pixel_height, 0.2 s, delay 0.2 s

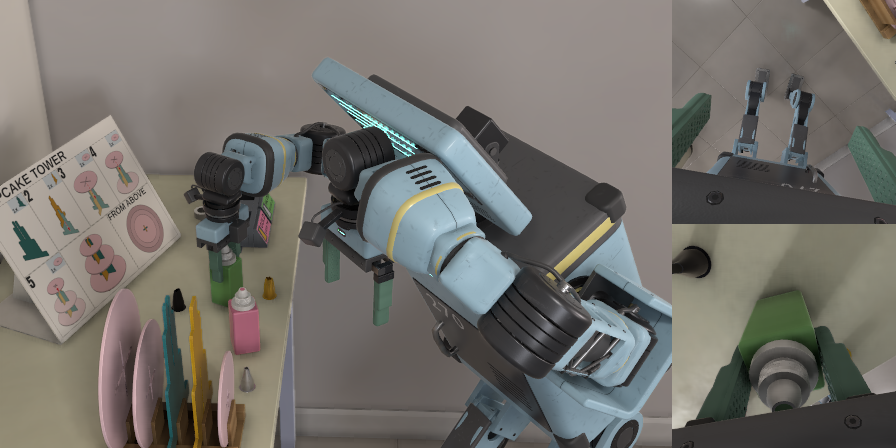R -209 1020 1547, 0 100 0, 47 -1 88, 48. L 31 751 1077, 0 100 0, -54 0 84, 110. Base. Camera 1096, 0 51 86, 100 0 0

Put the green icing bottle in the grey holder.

R225258093500499500498
